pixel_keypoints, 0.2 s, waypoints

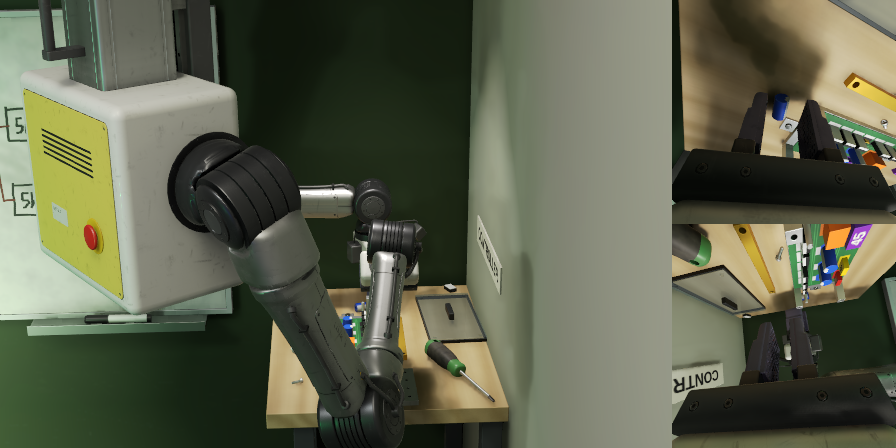R 88 115 1867, 0 48 88, -100 2 -2, 15. L 72 120 2091, 2 94 34, 27 32 -91, 34. Base. Camera 884, -2 -94 -34

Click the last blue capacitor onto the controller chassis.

R553550500 L535504500539598500531583500 B500500500
